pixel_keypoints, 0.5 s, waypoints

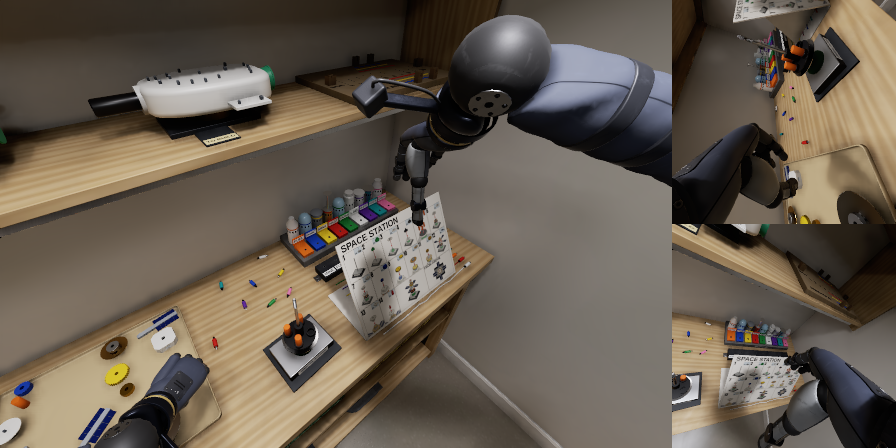R 114 -48 436, 0 76 65, -3 -65 76, 96, tips 15 -12 123, 21 106 124, 4 106 125, -13 107 122, -28 104 102. L -312 328 571, -51 44 74, -44 60 -67, 16, tips 15 -25 124, 15 -69 125, 6 -43 74, -10 -40 66, -22 -40 59. Base. Head -2 41. Camera 776, 0 -76 -65

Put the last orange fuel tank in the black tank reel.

R587338501 L272711596257761528266732531t500500500i500500500m500500500r500500500l500500500 B500500500
